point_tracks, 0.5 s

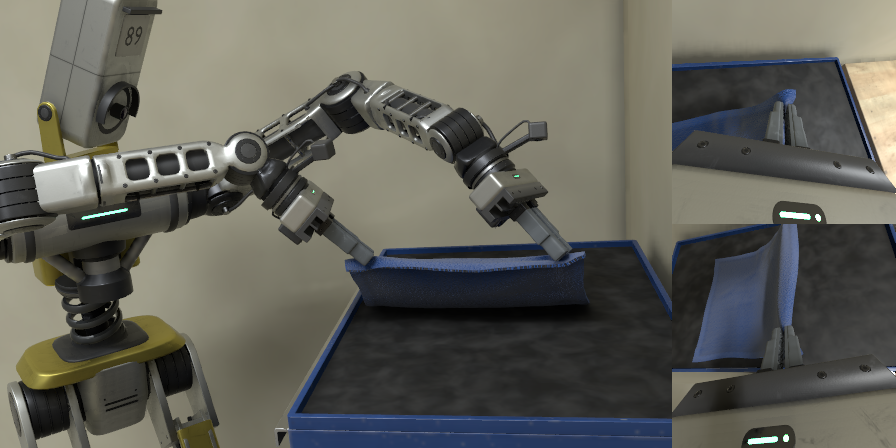R 37 41 1074, 78 62 9, -7 23 -97, 4. L 287 32 1006, 58 74 -34, -61 11 -79, 5. Camera 1364, -10 -97 -23
0: (293.6, 198.4, 1.063)
1: (362.3, 250.2, 1.086)
2: (361.7, 255.0, 1.062)
10: (496.7, 180.7, 1.047)
11: (553.5, 249.1, 0.996)
12: (560.9, 246.5, 1.016)

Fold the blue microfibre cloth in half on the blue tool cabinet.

0: (277.3, 155.5, 1.026)
1: (351.8, 206.1, 1.049)
2: (350.8, 210.5, 1.023)
10: (490.8, 136.3, 1.022)
11: (549.9, 199.1, 0.960)
12: (557.9, 199.5, 0.981)
